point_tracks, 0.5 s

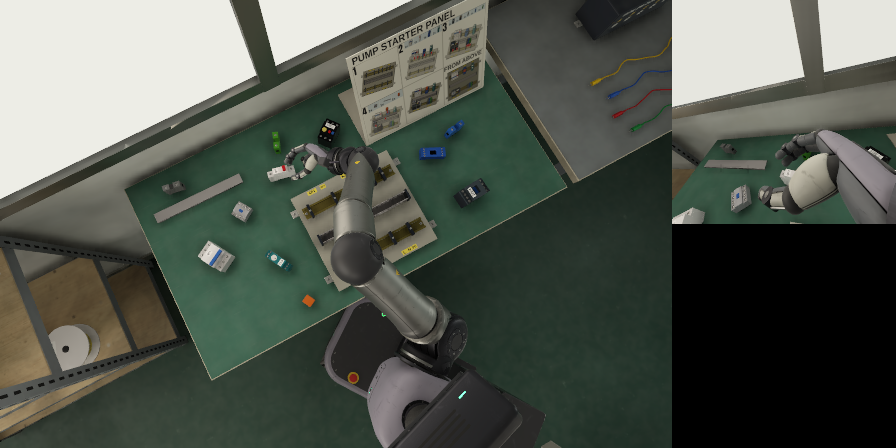R -110 -139 1024, -77 49 40, -31 -85 43, 36, tips 13 15 104, 20 63 105, 5 64 105, -8 34 56. Base. Camera 1204, 0 -16 -99
0: (327.7, 140.6, 0.975)
1: (294.1, 176.7, 1.011)
2: (288.2, 159.1, 1.036)
3: (0.013, 0.015, 0.104)
4: (0.020, 0.063, 0.105)
5: (0.005, 0.064, 0.105)
6: (-0.008, 0.034, 0.056)
base: (0.000, 0.000, 0.000)

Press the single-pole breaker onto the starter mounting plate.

0: (306.7, 142.7, 1.037)
1: (281.0, 172.2, 1.109)
2: (276.1, 153.0, 1.120)
3: (0.013, 0.014, 0.105)
4: (0.020, 0.064, 0.105)
5: (0.005, 0.065, 0.105)
6: (-0.008, 0.034, 0.055)
